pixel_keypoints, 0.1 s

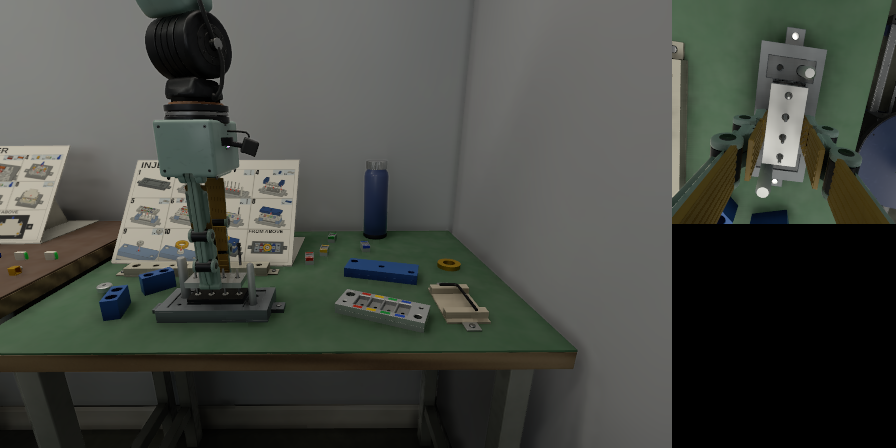R -205 76 562, 1 96 28, 0 28 -96, 39. Base. Camera 1089, -1 -96 -28

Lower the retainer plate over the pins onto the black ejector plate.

R373475507385567502375587512
